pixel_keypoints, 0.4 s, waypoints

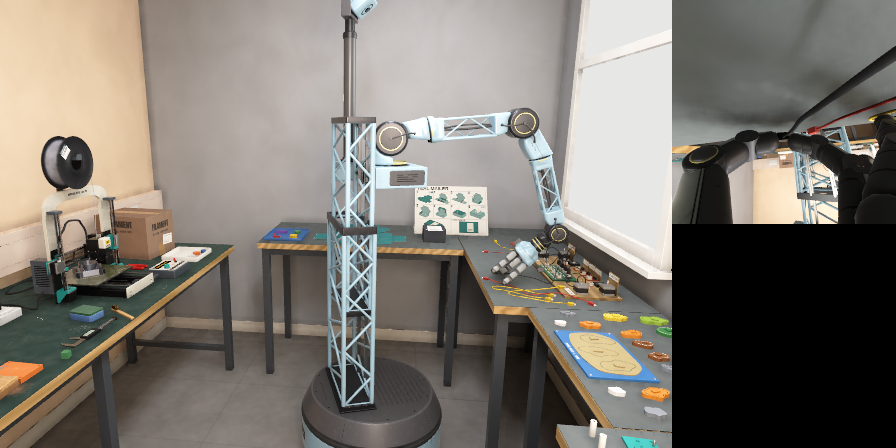R 687 201 1942, -73 61 32, -34 8 -94, 10, tips 0 -18 158, 30 117 163, 0 15 160, -30 113 166. Base. Camera 635, 0 -98 -21

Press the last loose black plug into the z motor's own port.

R684541499660567496660567502t500508496i500490507m500486493r500490507 B500500500
